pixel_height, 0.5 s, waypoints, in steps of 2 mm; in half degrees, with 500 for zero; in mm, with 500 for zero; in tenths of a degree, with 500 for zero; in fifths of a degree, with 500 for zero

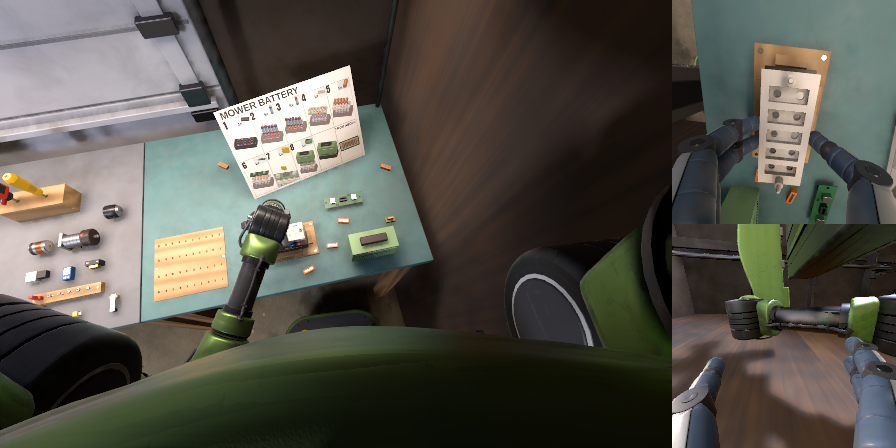R 229 519 -60, 3 -99 -13, 9 13 -99, 126, tips 0 -75 146, 12 74 147, -12 74 147. L -160 842 306, 0 100 -3, -22 3 97, 50, tips 0 34 145, 12 -33 147, -12 -33 147. Base. Head -7 68. Camera 1794, 0 93 37, 100 0 0

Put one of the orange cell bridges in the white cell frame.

R487388638t500500500i500500500m500500500 L279231484500500500512t500506500i500494500m500494500 E500500
